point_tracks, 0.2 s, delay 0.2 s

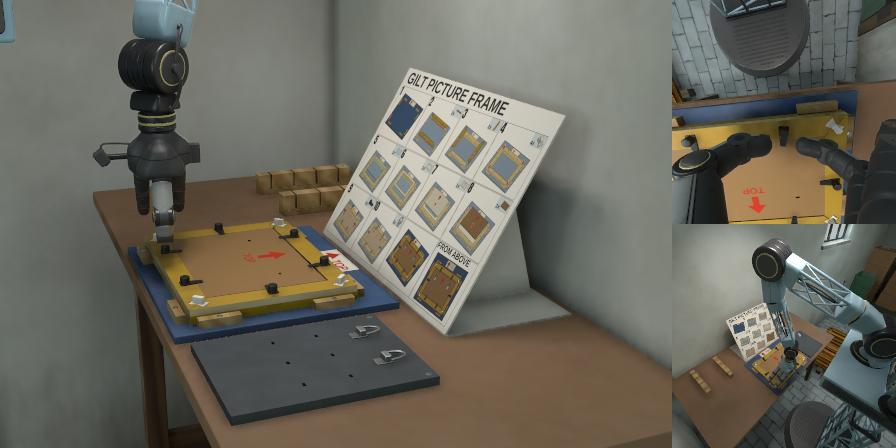R -284 17 1482, 0 95 31, -22 -30 93, 28, tips 0 -27 158, 30 123 159, 0 24 160, -30 124 157. Base. Camera 538, 0 -95 -31
0: (158.8, 163.0, 1.445)
1: (163.8, 238.2, 1.460)
2: (162.6, 229.1, 1.505)
3: (0.000, -0.027, 0.158)
4: (0.030, 0.123, 0.159)
5: (0.000, 0.024, 0.160)
6: (-0.030, 0.124, 0.157)
base: (0.000, 0.000, 0.000)

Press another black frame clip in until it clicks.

0: (159.5, 171.9, 1.450)
1: (164.7, 246.7, 1.465)
2: (163.0, 237.4, 1.509)
4: (0.030, 0.126, 0.156)
5: (0.000, 0.025, 0.160)
